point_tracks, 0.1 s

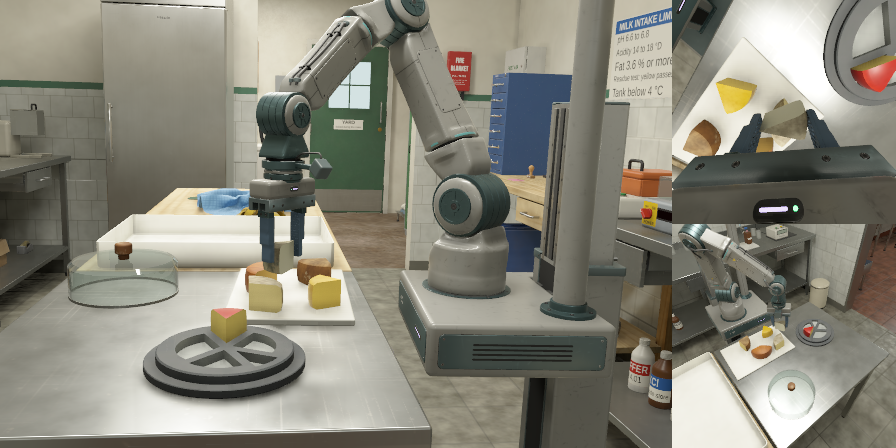R -89 46 1040, -2 99 17, -62 12 -78, 57. Camera 345, 3 -98 -17
0: (282.2, 178.3, 1.020)
1: (297.0, 247.3, 1.070)
2: (265.0, 254.3, 1.010)

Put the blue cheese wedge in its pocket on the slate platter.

0: (275.6, 182.3, 0.961)
1: (281.9, 254.0, 1.017)
2: (267.7, 264.3, 0.945)
